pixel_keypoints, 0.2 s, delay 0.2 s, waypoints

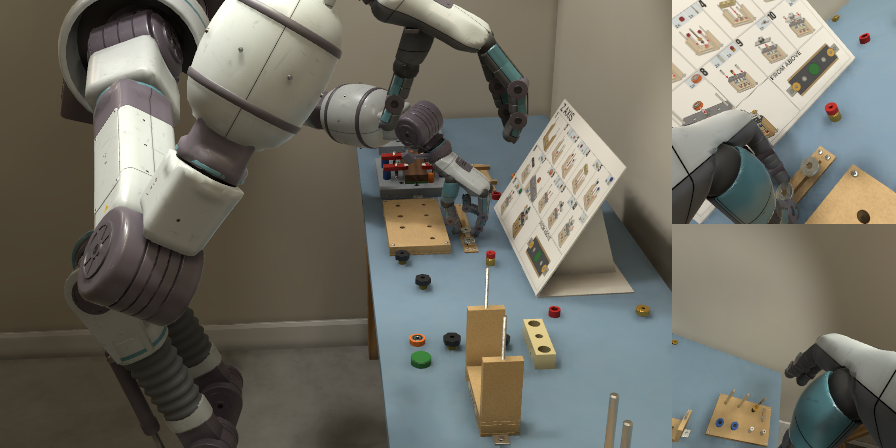R 132 -121 1064, 5 90 43, 97 7 -24, 119, tips 21 -14 152, 30 130 154, 6 130 155. L 288 7 2024, 3 90 43, -95 -11 29, 9, tips 21 -36 153, 23 -77 155, 9 -54 81. Base. Camera 1696, -3 -91 -42

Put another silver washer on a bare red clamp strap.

R611188500553340500672345499t500500500i500500500m500500500 L623400508616473508625476508t501493499i501508498m500499498 B500500500
